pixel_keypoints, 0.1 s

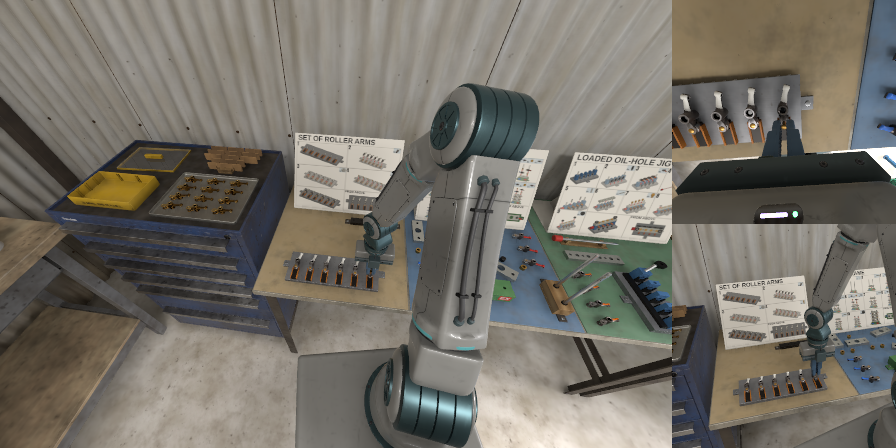R 113 148 810, 0 67 74, 99 10 -9, 7. Base. Head -4 48. Camera 756, 0 -67 -74

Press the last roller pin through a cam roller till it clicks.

R538533499531567499536568500 B500500500
